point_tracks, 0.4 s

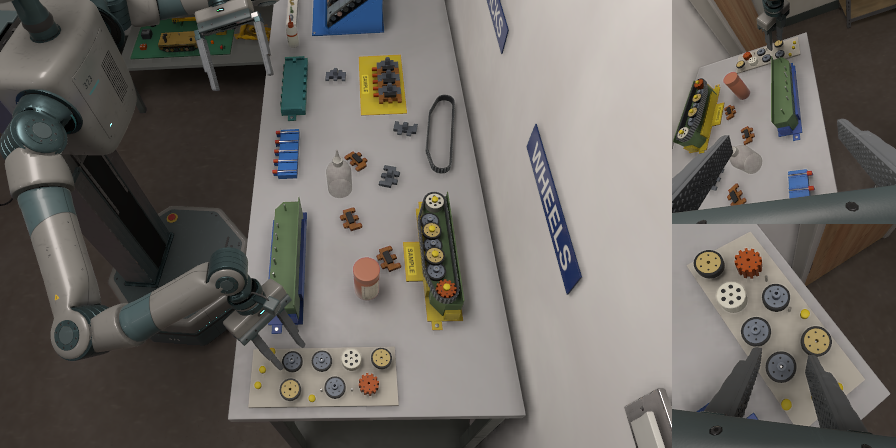R -103 276 1071, 38 73 57, -68 64 -36, 54. L -223 -345 1178, 23 96 15, -96 20 20, 128. Base. Camera 1122, -6 -54 -84
0: (261.5, 316.7, 1.002)
1: (299.5, 338.9, 1.085)
2: (274.8, 364.0, 1.058)
10: (227.1, 25.0, 1.160)
11: (212.2, 84.9, 1.193)
12: (269.9, 68.6, 1.163)
base: (0.000, 0.000, 0.000)

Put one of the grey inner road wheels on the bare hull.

0: (261.8, 317.5, 1.006)
1: (299.6, 339.8, 1.088)
2: (275.0, 364.8, 1.061)
10: (227.1, 25.0, 1.160)
11: (212.1, 84.9, 1.193)
12: (269.8, 68.5, 1.163)
